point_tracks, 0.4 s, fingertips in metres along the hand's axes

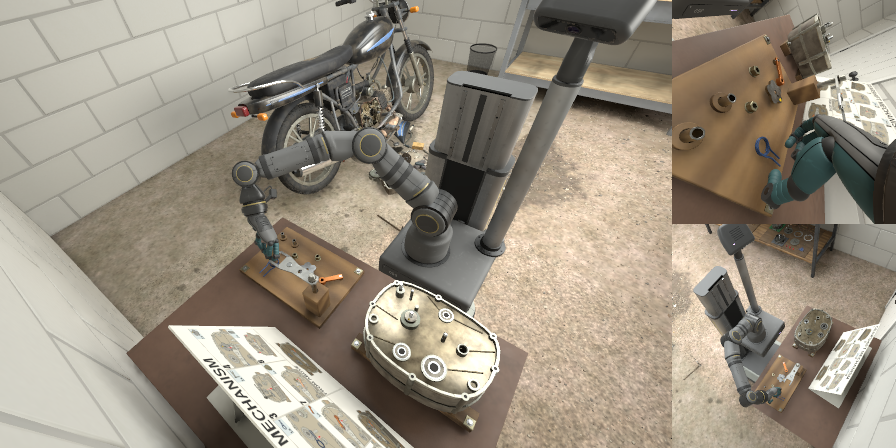R -187 84 842, -21 81 55, 62 55 -56, 22, tips 13 14 91, 14 62 91, 5 37 63. Base. Camera 695, -6 -68 -73
0: (269.2, 217.6, 0.776)
1: (260.8, 249.8, 0.854)
2: (268.8, 259.5, 0.830)
3 thumb: (0.013, 0.014, 0.091)
4 index: (0.014, 0.062, 0.091)
5 middle: (0.005, 0.037, 0.063)
base: (0.000, 0.000, 0.000)

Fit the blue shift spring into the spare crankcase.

0: (270.3, 218.3, 0.778)
1: (261.7, 250.3, 0.855)
2: (269.8, 260.0, 0.831)
3 thumb: (0.014, 0.015, 0.090)
4 index: (0.014, 0.063, 0.092)
5 middle: (0.005, 0.036, 0.063)
